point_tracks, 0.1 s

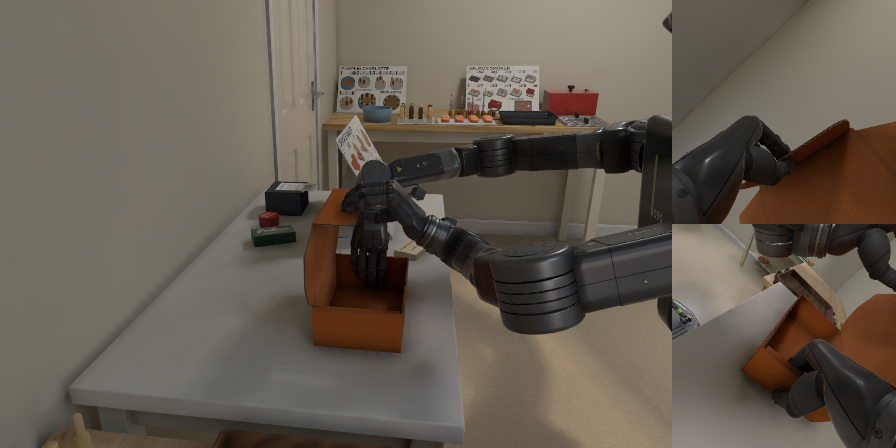R 89 117 1127, 1 96 28, -9 28 -96, 4, tips 15 30 124, 21 50 125, 3 49 125, -13 48 123, -27 49 110. L 25 -33 959, -97 10 22, 17 93 32, 0, tips 15 -38 124, 21 -52 126, 4 -52 124, -13 -51 122, -27 -51 109. Base. Camera 1330, -1 -94 -35
0: (377.4, 224.0, 1.094)
1: (376.6, 275.9, 1.139)
2: (376.4, 280.2, 1.116)
3: (0.015, 0.030, 0.124)
4: (0.021, 0.050, 0.125)
5: (0.003, 0.049, 0.125)
6: (-0.013, 0.048, 0.123)
7: (-0.027, 0.049, 0.110)
10: (415.1, 197.3, 0.932)
11: (349.6, 210.1, 0.962)
12: (347.8, 199.7, 0.955)
13: (0.015, -0.038, 0.124)
14: (0.021, -0.052, 0.126)
15: (0.004, -0.052, 0.124)
16: (-0.013, -0.051, 0.122)
17: (-0.027, -0.051, 0.109)
base: (0.000, 0.000, 0.000)

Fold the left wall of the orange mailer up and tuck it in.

0: (377.5, 225.6, 1.095)
1: (377.0, 277.7, 1.139)
2: (376.9, 281.3, 1.119)
3: (0.014, 0.042, 0.120)
4: (0.020, 0.043, 0.122)
5: (0.004, 0.044, 0.123)
6: (-0.012, 0.047, 0.122)
10: (413.1, 210.2, 0.940)
11: (347.9, 221.3, 0.970)
12: (346.3, 211.1, 0.963)
13: (0.017, -0.054, 0.119)
14: (0.021, -0.043, 0.123)
16: (-0.013, -0.047, 0.120)
17: (-0.027, -0.052, 0.109)
